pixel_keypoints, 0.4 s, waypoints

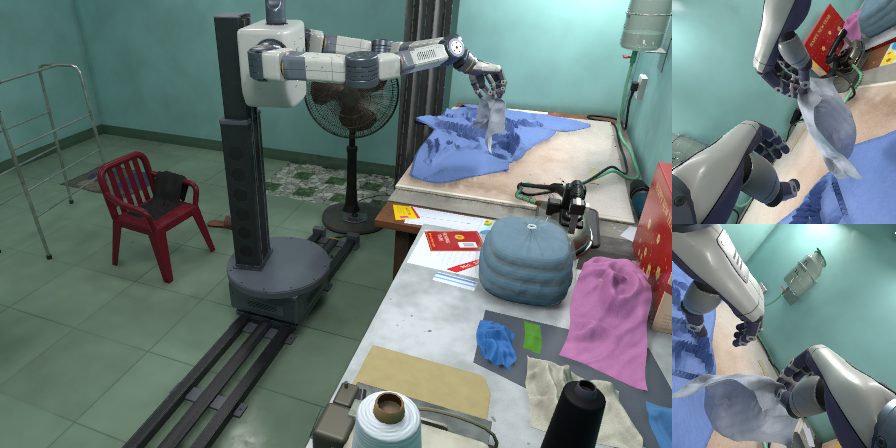R 529 -430 1703, 40 84 37, 90 -44 3, 0, tips 16 43 122, 20 57 125, 4 54 124, -12 51 122, -28 52 109. L 542 -466 1831, 39 84 38, -61 -7 79, 39, tips 15 -20 124, 21 -74 126, 4 -74 125, -13 -75 121, -28 -77 109. Base. Camera 1484, 0 -88 -47

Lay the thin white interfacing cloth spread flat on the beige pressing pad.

R646255500654309500659305500t501514494i500489496m500496498r500500500 L640257500643307498655304502t500500500i500500500m500500500r500500500l500500500 B522606533
